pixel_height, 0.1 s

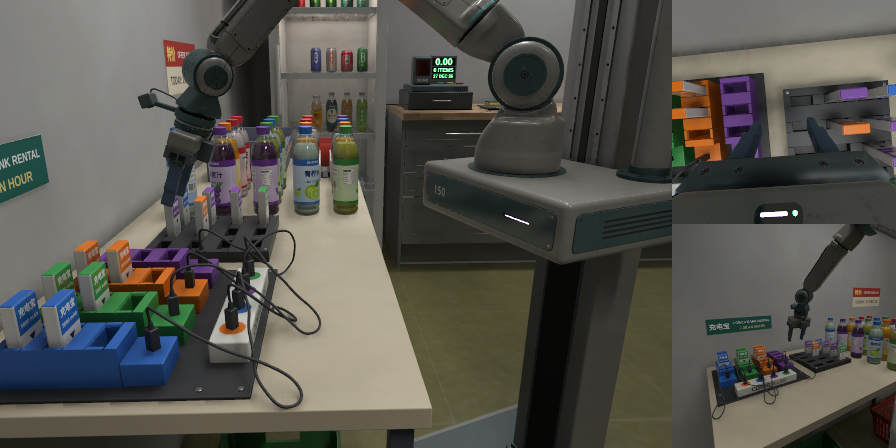R -294 222 889, -34 94 -1, -3 0 100, 64. Base. Camera 357, 0 30 95, 100 0 0

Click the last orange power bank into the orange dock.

R185187132 B500500500
